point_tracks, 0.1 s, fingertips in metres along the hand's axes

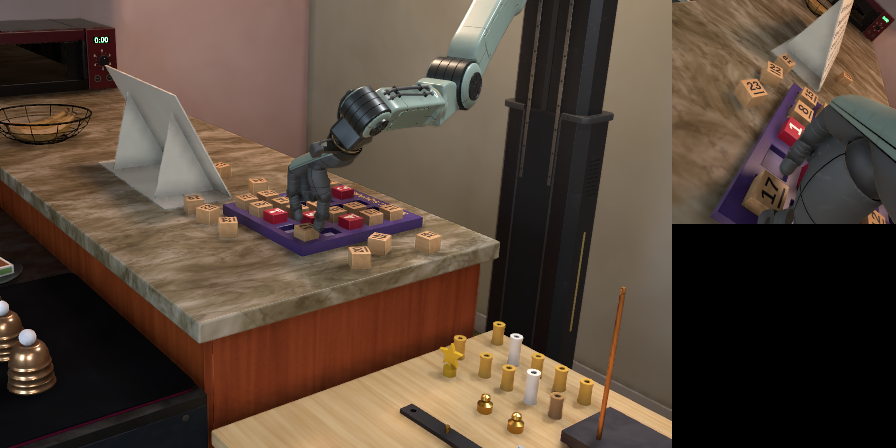R -53 -13 1594, -5 93 35, -63 -30 71, 25, tips 19 26 149, 19 88 150, 8 52 81, -13 50 72. Base. Camera 585, 4 -94 -33
0: (310.0, 156.1, 1.552)
1: (314.8, 220.0, 1.578)
2: (300.5, 213.0, 1.610)
3 thumb: (0.019, 0.026, 0.149)
4 index: (0.019, 0.088, 0.150)
5 middle: (0.008, 0.052, 0.081)
6 ring: (-0.013, 0.050, 0.072)
base: (0.000, 0.000, 0.000)

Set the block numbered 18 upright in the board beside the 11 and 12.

0: (319.6, 150.1, 1.549)
1: (326.0, 214.1, 1.576)
2: (308.8, 207.7, 1.606)
3 thumb: (0.019, 0.025, 0.149)
5 middle: (0.008, 0.052, 0.088)
6 ring: (-0.013, 0.049, 0.078)
